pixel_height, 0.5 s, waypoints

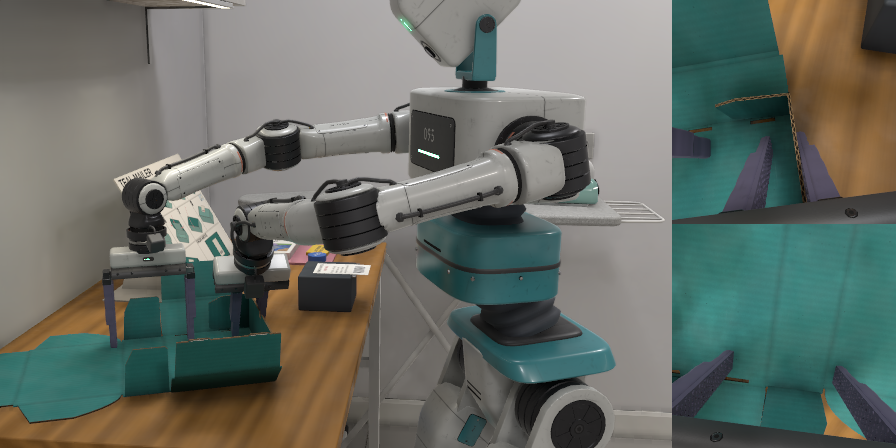R -336 504 1352, 0 100 0, -97 0 -26, 125. L -168 501 1384, -14 88 45, 96 2 26, 30. Base. Camera 519, 0 21 98, 100 0 0

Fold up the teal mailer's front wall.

R140310055500500500465 L243337000499500498499 B500500500
